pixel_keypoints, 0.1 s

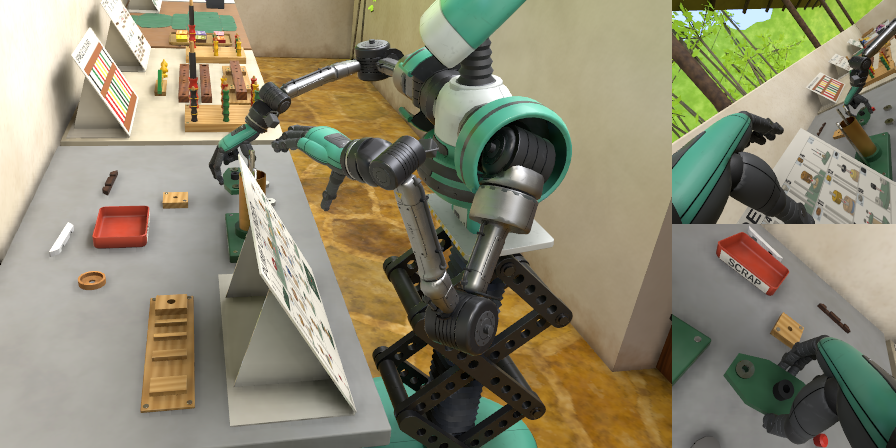R -251 -115 1606, -3 90 44, -98 7 -19, 52, tips 15 13 124, 24 80 125, 6 80 125, -10 43 56, -22 42 51. L -45 -82 1061, -46 48 75, 49 84 -23, 96, tips 15 12 123, 21 -106 124, 4 -106 125, -13 -107 122, -28 -104 102. Base. Camera 1536, 7 -89 -46

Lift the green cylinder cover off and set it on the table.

R397376507410444506387445508t503540488i498478496m499479494r500500500l500500500 L506360500 B500500500
